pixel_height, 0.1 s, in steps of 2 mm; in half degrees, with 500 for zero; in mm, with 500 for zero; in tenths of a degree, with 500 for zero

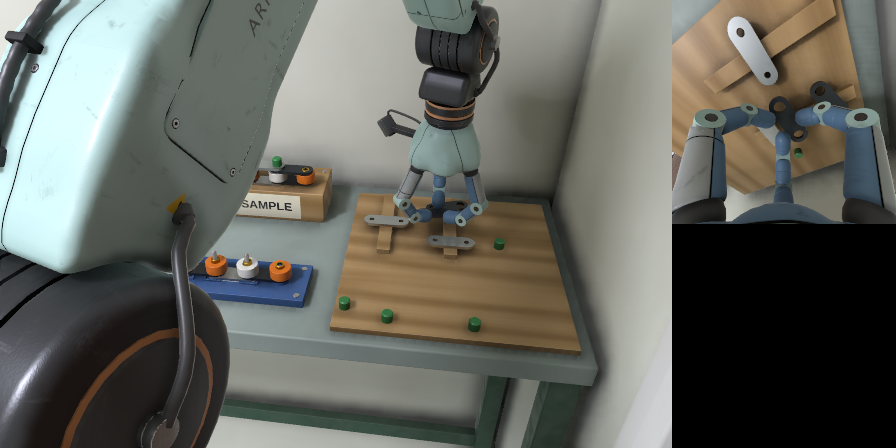R 136 439 650, 1 100 4, 93 -2 37, 23, tips 0 -19 132, 20 11 133, -15 7 132. Base. Camera 1326, -1 57 82, 100 1 0

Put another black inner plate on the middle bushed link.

R408210453500500500485t500502500i495497497m502501500 B500500500
